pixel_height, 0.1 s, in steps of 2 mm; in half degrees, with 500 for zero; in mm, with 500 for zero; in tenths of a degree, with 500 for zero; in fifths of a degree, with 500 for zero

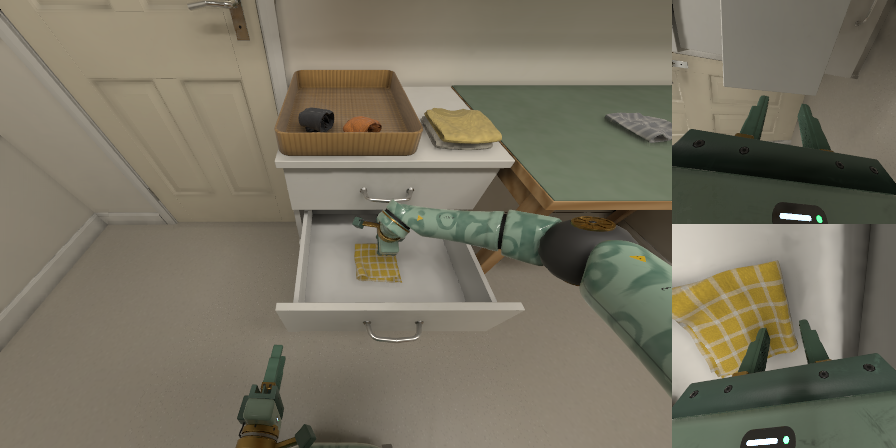R 139 582 404, -1 95 32, 1 -32 95, 40. L -126 567 92, 4 27 96, -2 96 -27, 40. Base. Head 0 50. Camera 1110, 0 77 64, 100 0 0

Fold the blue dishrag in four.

R380241271500500500500 B500500500
